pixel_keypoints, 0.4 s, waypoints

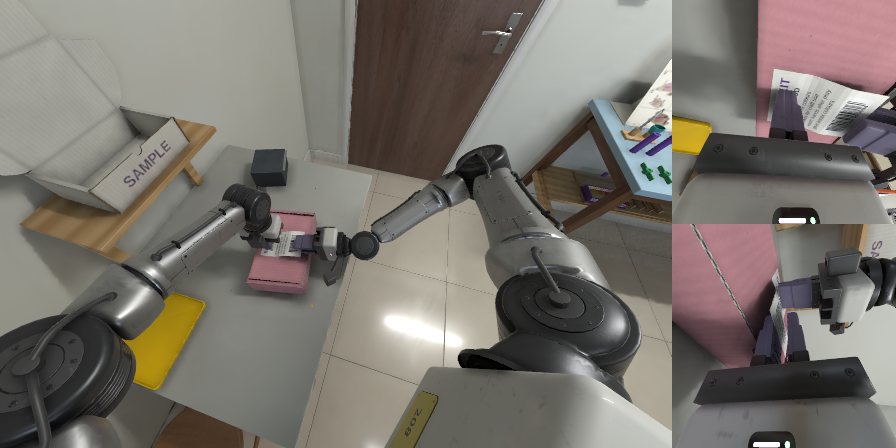R -96 54 606, -99 -1 16, -13 -52 -84, 12. L -186 49 617, 0 52 85, 100 7 -4, 0. Base. Camera 635, 0 -52 -85

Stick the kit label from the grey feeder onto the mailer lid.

R517526493475533521469515465 L419492508436526507429525507
